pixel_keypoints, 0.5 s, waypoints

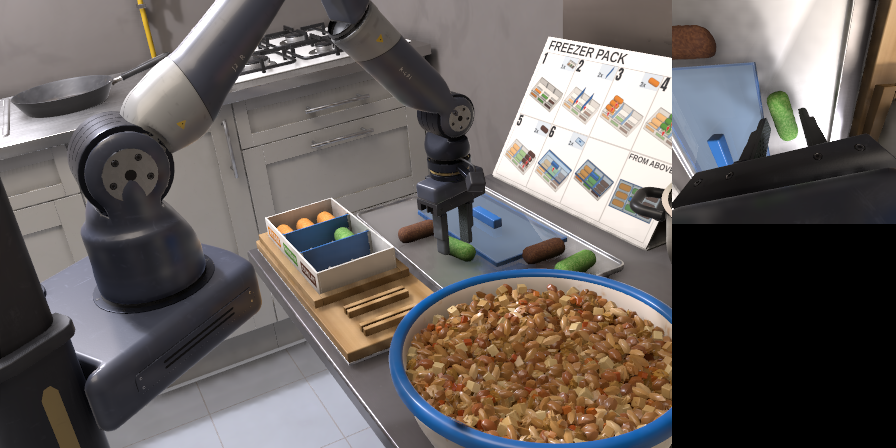R 201 28 1174, 14 89 43, -79 36 -49, 43. Base. Camera 1347, -14 -89 -43

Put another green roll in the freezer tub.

R612426500625517495609530504 B500500500
